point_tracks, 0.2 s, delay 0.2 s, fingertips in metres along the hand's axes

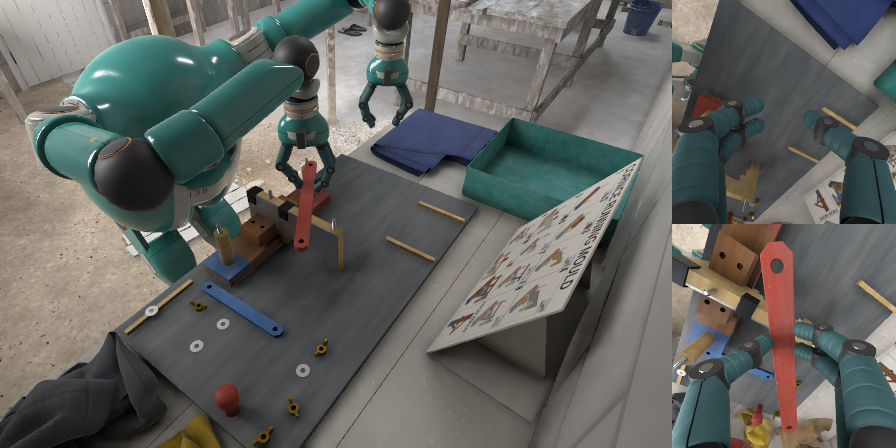R -53 -82 813, 4 74 67, 100 0 -5, 18, tips 0 -19 145, 12 16 146, -12 17 146. L 112 -245 980, 1 75 67, 99 7 -9, 38, tips 0 28 145, 12 -27 146, -12 -27 147. Base. Camera 686, -2 -74 -67
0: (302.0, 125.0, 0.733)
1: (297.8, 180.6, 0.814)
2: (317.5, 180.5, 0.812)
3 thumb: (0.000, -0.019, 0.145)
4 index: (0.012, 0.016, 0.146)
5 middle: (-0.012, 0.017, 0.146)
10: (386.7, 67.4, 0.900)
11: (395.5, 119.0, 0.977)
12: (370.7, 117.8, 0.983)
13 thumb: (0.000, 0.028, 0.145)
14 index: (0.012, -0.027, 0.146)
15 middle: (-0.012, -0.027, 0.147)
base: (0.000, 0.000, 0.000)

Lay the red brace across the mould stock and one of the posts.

0: (298.0, 108.9, 0.796)
1: (297.7, 162.6, 0.875)
2: (308.7, 160.8, 0.879)
3 thumb: (0.000, -0.001, 0.137)
4 index: (0.012, 0.003, 0.141)
5 middle: (-0.012, 0.003, 0.141)
10: (386.8, 67.4, 0.900)
11: (395.5, 119.0, 0.977)
12: (370.7, 117.8, 0.983)
13 thumb: (0.000, 0.027, 0.145)
14 index: (0.012, -0.028, 0.146)
15 middle: (-0.012, -0.028, 0.146)
